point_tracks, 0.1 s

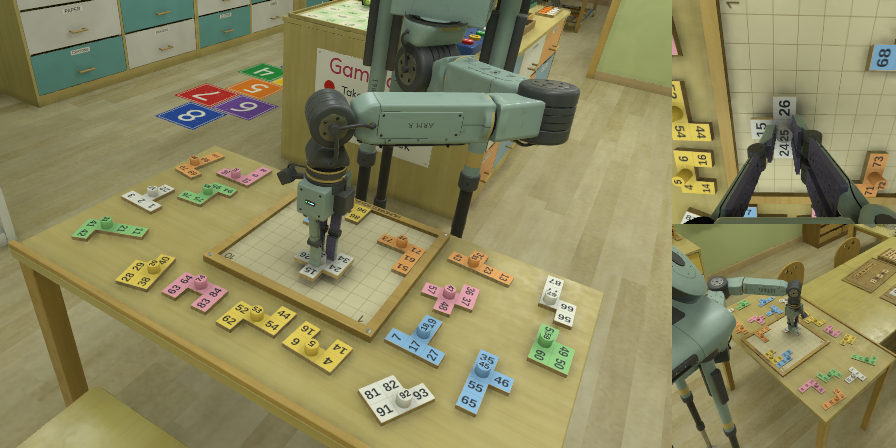R -27 48 914, -7 82 56, 51 -46 73, 19. Base. Camera 603, 8 -82 -56
0: (323.5, 190.9, 0.847)
1: (313.2, 256.6, 0.900)
2: (325.1, 245.4, 0.929)
base: (0.000, 0.000, 0.000)

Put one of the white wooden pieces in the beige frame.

0: (323.2, 195.7, 0.852)
1: (314.1, 259.6, 0.908)
2: (323.7, 250.6, 0.931)
